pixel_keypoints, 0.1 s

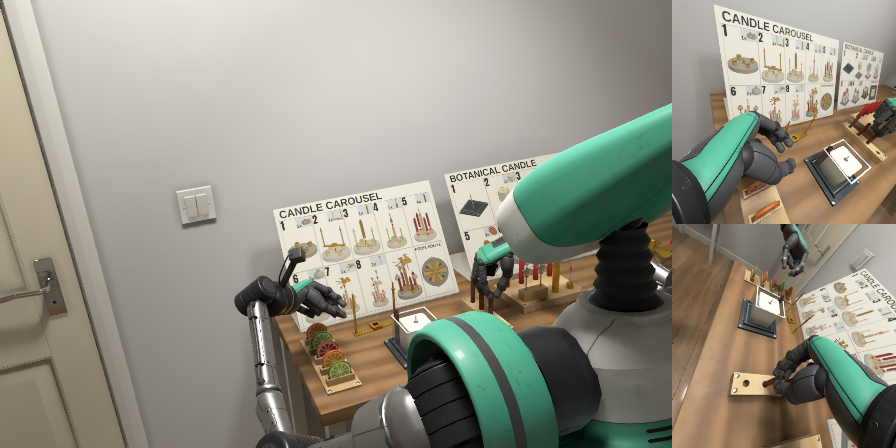R 346 152 1245, 3 94 35, -99 0 10, 3, tips 15 36 125, 24 52 126, 6 55 125, -10 40 66, -22 39 60. L 7 180 1173, 82 49 30, 14 34 -93, 16, tips 15 -31 124, 24 -62 125, 6 -62 125, -10 -40 66, -21 -39 60. Base. Camera 1561, -9 -93 -35

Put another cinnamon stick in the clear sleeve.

R657517496658591496650592496t500506498i499498499m500498499r500500497l501500498 L455587500504633498501619503t500500500i500500500m500500500r500500500l500500500 B500500500
